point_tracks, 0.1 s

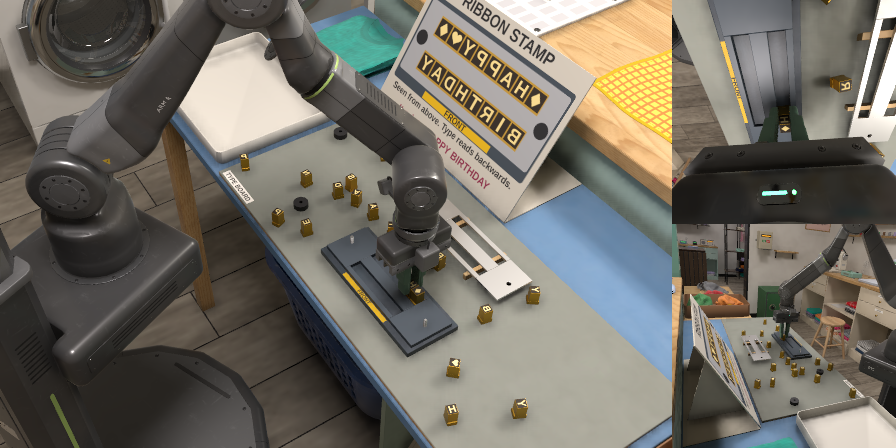R 121 95 1318, 1 69 72, 85 -39 36, 15. Base. Camera 1072, -1 -69 -72
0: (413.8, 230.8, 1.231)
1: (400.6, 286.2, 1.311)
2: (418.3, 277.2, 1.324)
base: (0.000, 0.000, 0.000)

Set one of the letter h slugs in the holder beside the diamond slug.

0: (413.8, 230.8, 1.231)
1: (397.8, 287.6, 1.309)
2: (421.0, 275.8, 1.326)
